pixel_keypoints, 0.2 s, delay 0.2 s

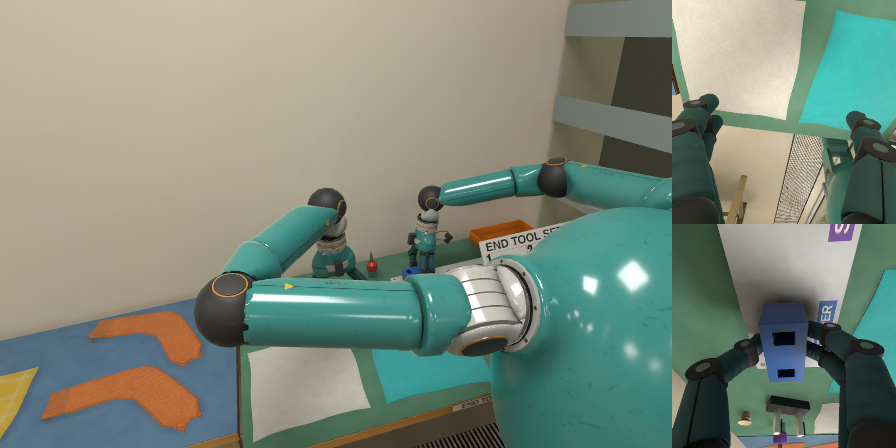R 236 145 1151, -7 90 42, 24 43 -87, 30, tips 0 -23 145, 12 24 146, -12 24 146. L 7 176 852, 10 89 44, 94 -23 24, 126, tips 0 73 146, 12 -72 147, -12 -72 147. Base. Camera 1535, -10 -88 -46

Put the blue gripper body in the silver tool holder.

R587514497575562500584578494t500495499i500505500m500504500 L484538591512602564467622561t500484500i500520500m500520500 B500500500
